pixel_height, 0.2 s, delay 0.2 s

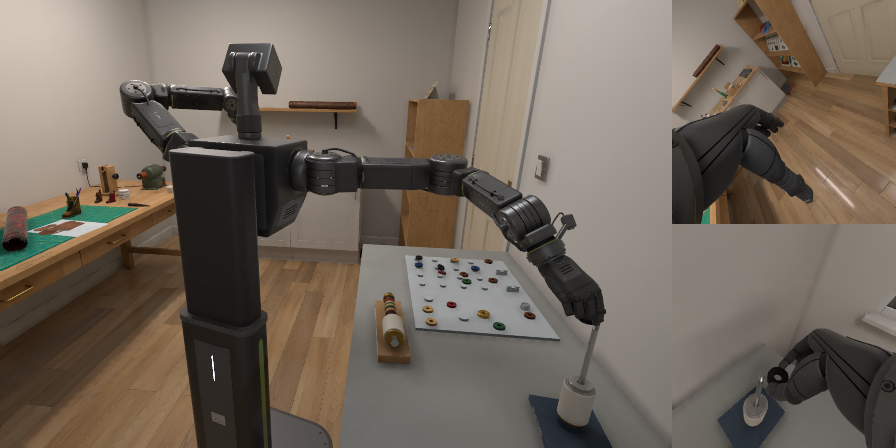R 452 360 594, 43 90 7, 15 0 -99, 14, tips 14 20 105, 13 56 105, 6 37 57, -9 35 50, -18 34 46. L -321 192 1498, 0 100 0, -38 0 -92, 81, tips 13 10 103, 18 -89 104, 3 -89 105, -11 -90 102, -24 -88 86. Base. Camera 626, 1 31 95, 100 -2 0

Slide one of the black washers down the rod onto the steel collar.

R596314266500500500487t500505499i500495499m500500500r500500500l500500500 L251147433500500500500 B500500500
